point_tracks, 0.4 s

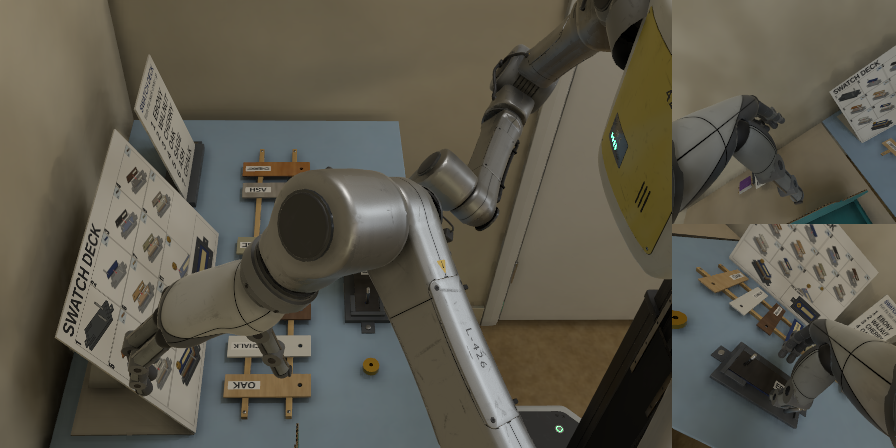R 53 73 1329, -7 65 75, -100 0 -8, 53, tips 13 16 134, 26 85 135, 7 86 136, -11 44 71. L -112 127 698, -2 69 73, 100 0 3, 104, tips 9 10 133, 25 -112 135, 6 -113 135, -11 -113 131. Base. Camera 1076, 2 -69 -73
0: (371.6, 219.4, 1.239)
1: (385.2, 263.9, 1.332)
2: (344.2, 263.9, 1.326)
3: (0.013, 0.016, 0.134)
4: (0.026, 0.085, 0.135)
5: (0.007, 0.086, 0.136)
6: (-0.011, 0.044, 0.071)
10: (201.3, 277.7, 0.610)
11: (281.5, 358.7, 0.699)
12: (148.4, 359.3, 0.696)
13: (0.009, 0.010, 0.133)
14: (0.025, -0.112, 0.135)
15: (0.006, -0.113, 0.135)
16: (-0.011, -0.113, 0.131)
base: (0.000, 0.000, 0.000)

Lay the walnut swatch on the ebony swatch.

0: (345.2, 214.6, 1.208)
1: (358.6, 255.0, 1.309)
2: (321.0, 268.2, 1.284)
5: (0.006, 0.086, 0.136)
10: (200.6, 277.6, 0.610)
11: (280.9, 358.6, 0.700)
12: (147.8, 359.2, 0.696)
